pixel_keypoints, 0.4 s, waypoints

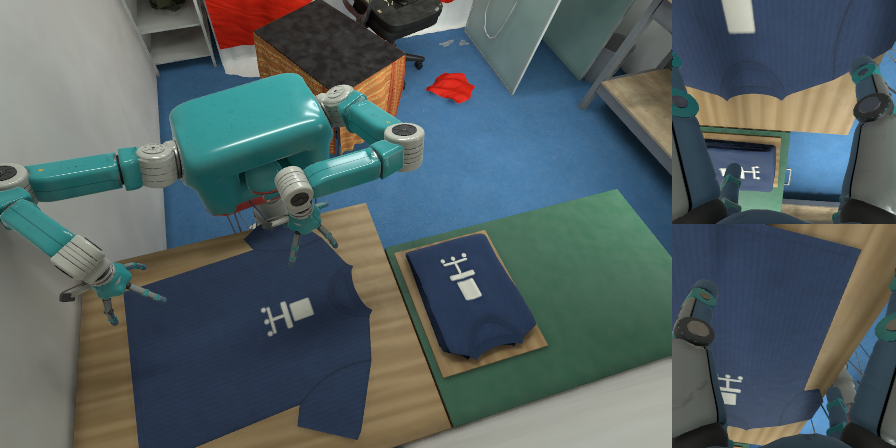R -515 173 942, 0 49 87, 22 -85 48, 126, tips 0 -73 123, 96 0 109, 0 72 123, -96 0 109. L -68 29 991, 10 50 86, -90 -33 30, 126, tips 0 73 123, 97 0 108, 0 -73 123, -97 0 108. Base. Camera 1132, 0 -50 -86

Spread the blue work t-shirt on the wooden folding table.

R258588543282653540284574536t500500500i500500500r500500500 L475460527468474535501524507t500500500i500500500r500500500
